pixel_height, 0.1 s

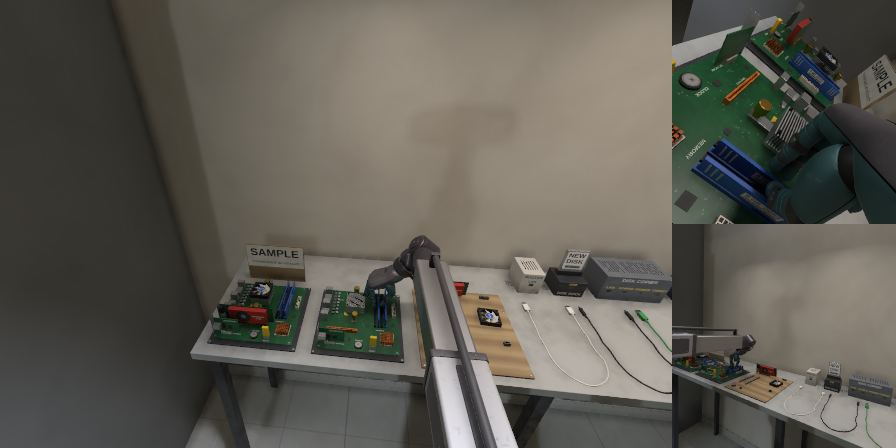R 132 738 740, -3 100 0, -99 -3 10, 9, tips 16 36 120, 24 60 122, 6 60 122, -8 29 67, -17 30 59. Base. Camera 782, 0 52 85, 100 0 0

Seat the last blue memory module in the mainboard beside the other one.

R377301048500500500505t499496502i500501500m500501500r499501505l500501507 B500500500
